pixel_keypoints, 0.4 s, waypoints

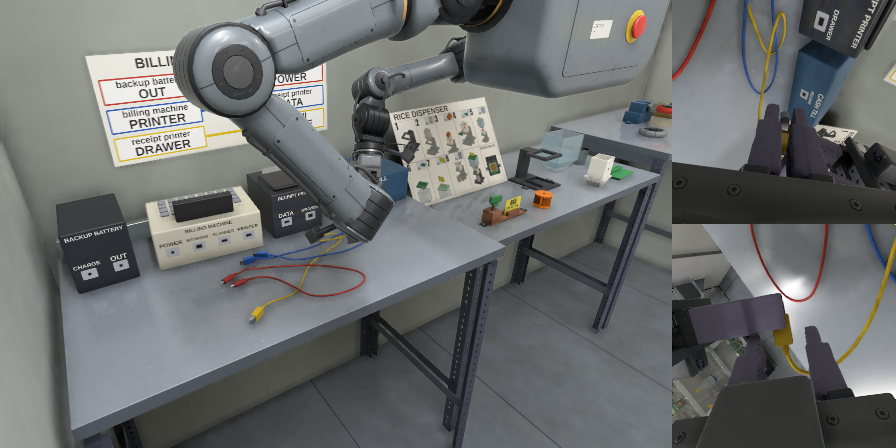R 66 -25 948, -7 100 -5, -3 5 100, 40. L 35 -7 940, -2 5 100, -23 -97 5, 12. Base. Camera 560, -1 -89 -46

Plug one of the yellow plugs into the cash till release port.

R531409499528487520528488479 L518489500514488500515500500 B500500500
